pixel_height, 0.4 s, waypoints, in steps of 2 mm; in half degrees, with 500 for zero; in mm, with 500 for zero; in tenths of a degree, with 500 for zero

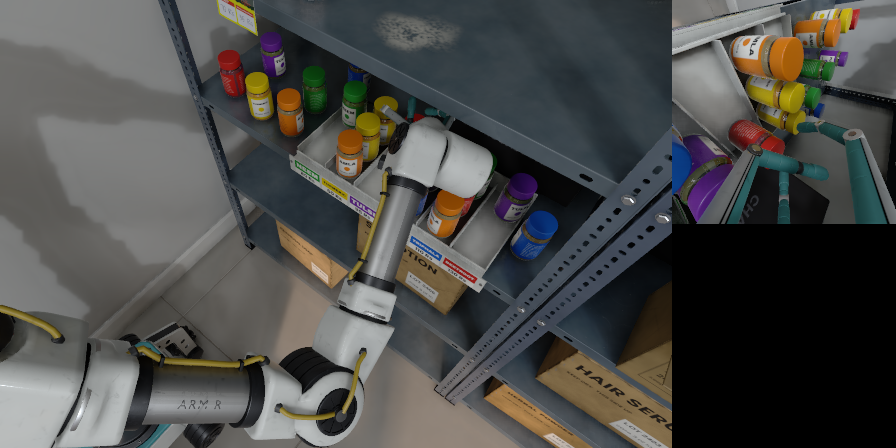R 130 667 646, -15 55 82, 16 -80 57, 83, tips 0 54 154, 25 14 199, -53 30 200. Base. Camera 1573, 0 85 52, 100 0 0

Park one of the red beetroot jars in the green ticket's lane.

R407126453500499500500t500500500i500500500m500500500 B500500500
